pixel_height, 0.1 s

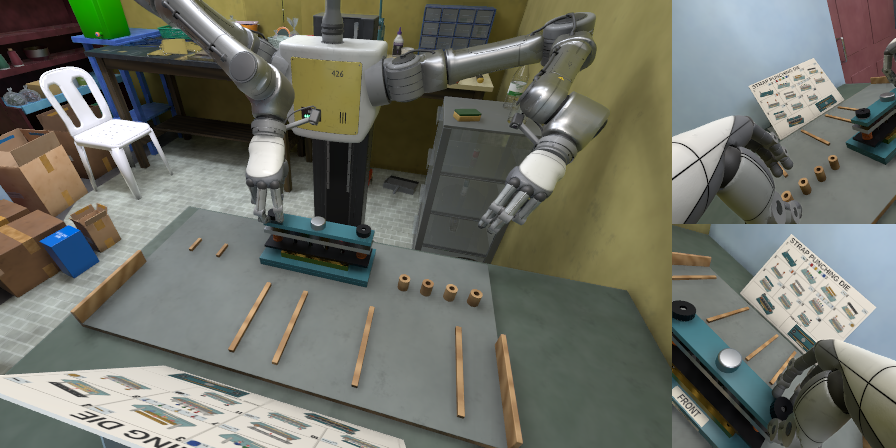R -116 392 526, -1 100 0, -8 0 -100, 24, tips 15 30 133, 27 69 135, -1 70 135, -11 46 61. L 299 365 472, -37 93 -8, 50 27 82, 37, tips 14 -24 134, 25 -77 135, 7 -77 135, -11 -43 71. Base. Camera 517, 1 63 78, 100 -2 0

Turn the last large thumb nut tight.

R275210126499486500516t499494501i498511500m505510500r500498507 L490219152500500500501t500500500i501500500r500500500 B500500500
